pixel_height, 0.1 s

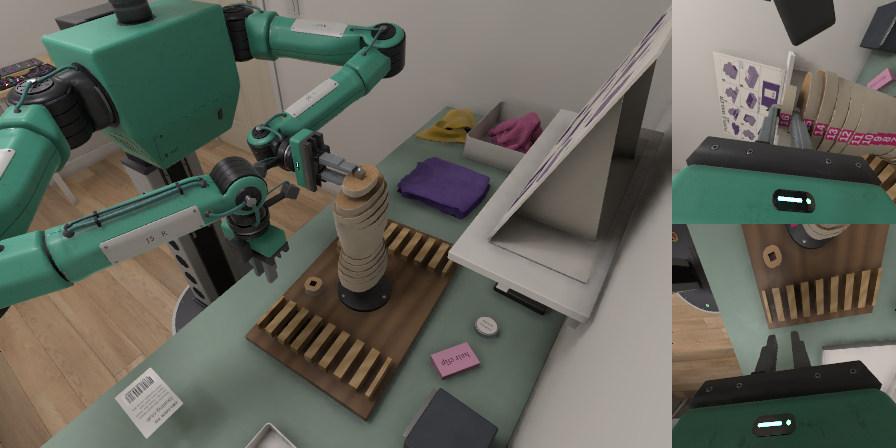R -175 558 467, 0 100 0, 82 0 -57, 21. L -5 424 577, 81 0 -58, 0 100 0, 21. Base. Camera 776, -5 69 73, 100 7 0

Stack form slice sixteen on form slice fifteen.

R266271216501500500500 L347173352500500500499 B500500500
